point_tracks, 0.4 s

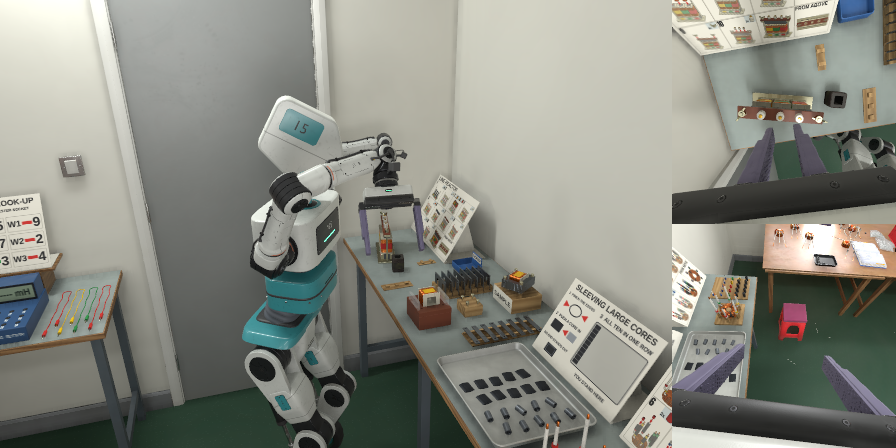R 153 63 1380, 10 95 -30, -99 8 -7, 128. L 212 -106 2311, 4 92 39, 20 38 -90, 32. Base. Camera 1060, -5 -92 -38
0: (388.0, 203.7, 1.416)
1: (421.7, 244.8, 1.385)
2: (365.6, 249.4, 1.375)
10: (383.5, 172.2, 2.264)
11: (385.5, 200.5, 2.288)
12: (382.1, 196.6, 2.335)
base: (0.000, 0.000, 0.000)

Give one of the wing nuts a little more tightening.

0: (388.0, 203.8, 1.416)
1: (421.8, 244.8, 1.385)
2: (365.6, 249.5, 1.375)
10: (384.7, 184.1, 2.214)
11: (390.1, 212.3, 2.243)
12: (379.8, 209.5, 2.278)
